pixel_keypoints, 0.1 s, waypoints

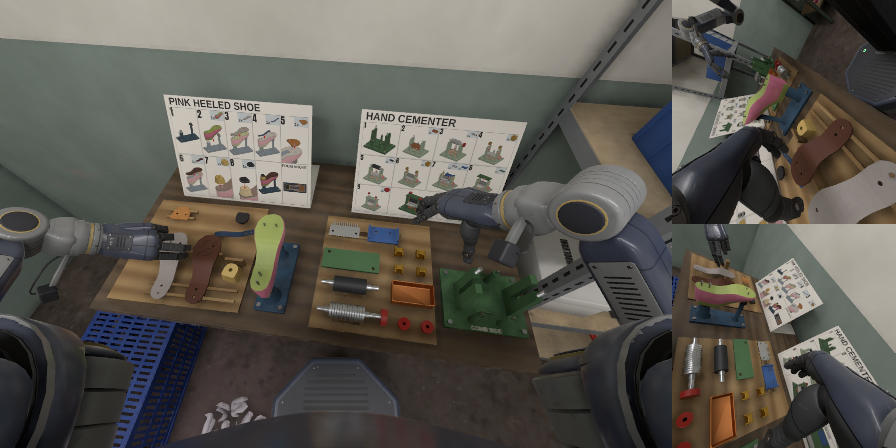R 204 25 515, 0 55 84, -64 -64 42, 96, tips 15 -12 123, 21 106 124, 4 106 125, -13 107 122, -28 104 102. L -398 61 638, 7 9 99, -99 -9 8, 64, tips 15 -7 124, 24 -86 126, 6 -87 125, -10 -40 66, -21 -39 59. Base. Head 0 57. Camera 697, 0 -54 -84

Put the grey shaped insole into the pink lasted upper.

R631460499630549501581489500 L278542560303540549338545549t500500500i500500500m500500500r500500500l501500499 B500500500 E500496
